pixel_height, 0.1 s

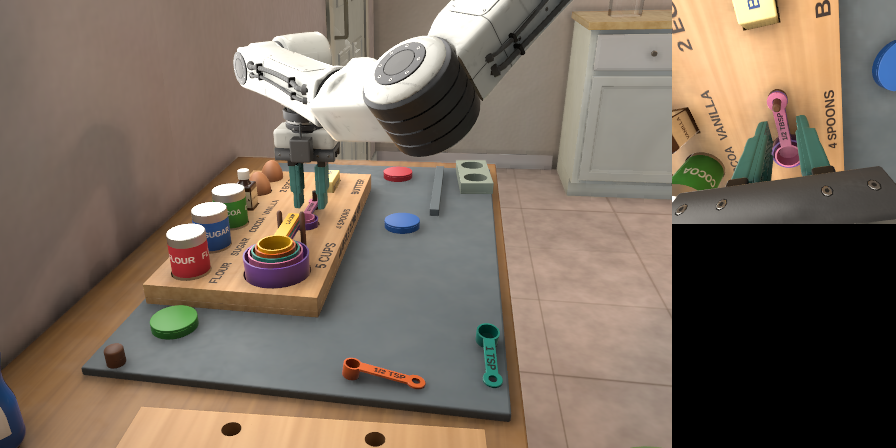R -55 366 908, 0 100 0, 98 0 -21, 29. Base. Camera 436, -2 41 91, 100 4 0

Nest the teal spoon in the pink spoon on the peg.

R317195085501499500501 B500500500
